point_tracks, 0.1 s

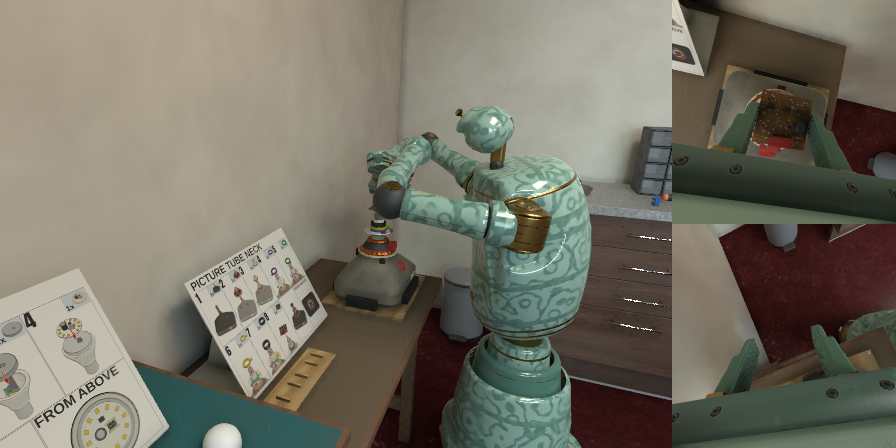R 204 -68 1650, 28 70 65, 82 17 -54, 60. L 139 -59 1393, -47 76 45, 38 -29 88, 55. Base. Camera 665, 0 -95 -30
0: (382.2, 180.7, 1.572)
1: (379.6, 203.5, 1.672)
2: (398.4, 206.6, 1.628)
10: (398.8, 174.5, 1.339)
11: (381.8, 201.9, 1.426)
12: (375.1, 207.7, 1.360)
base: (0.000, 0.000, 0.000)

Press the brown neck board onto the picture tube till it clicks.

0: (382.2, 180.8, 1.572)
1: (379.6, 203.6, 1.672)
2: (398.4, 206.7, 1.628)
10: (398.6, 173.8, 1.339)
11: (382.5, 200.9, 1.432)
12: (374.5, 207.8, 1.355)
